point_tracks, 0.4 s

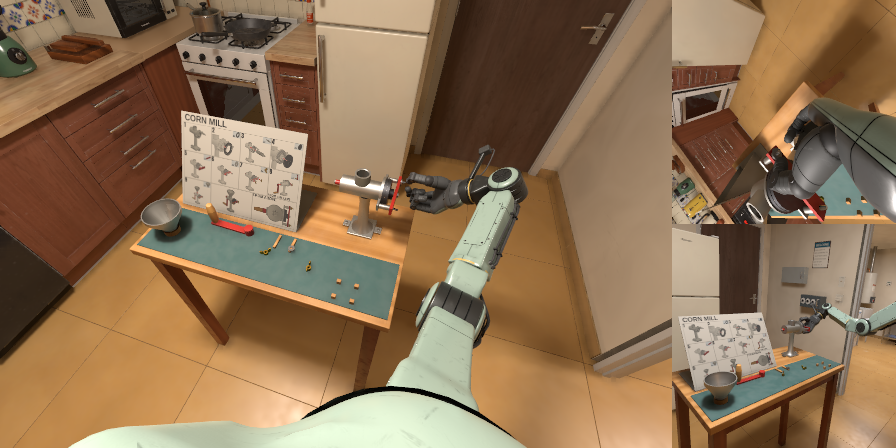R 195 -109 863, -94 -24 25, 14 39 91, 16, tips 23 32 129, 23 81 130, 8 53 90, -13 49 80. Base. Head 31 49. Camera 739, 0 -66 -75
0: (447.2, 193.8, 0.834)
1: (404.1, 181.3, 0.847)
2: (403.2, 187.7, 0.879)
3: (0.023, 0.032, 0.129)
4: (0.023, 0.081, 0.130)
5: (0.008, 0.053, 0.090)
6: (-0.013, 0.049, 0.080)
base: (0.000, 0.000, 0.000)
head: (0.549, 0.851)

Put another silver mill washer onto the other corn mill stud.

0: (455.4, 207.6, 0.810)
1: (409.6, 200.4, 0.821)
2: (409.2, 204.5, 0.856)
5: (0.007, 0.053, 0.089)
6: (-0.013, 0.048, 0.079)
head: (0.547, 0.852)
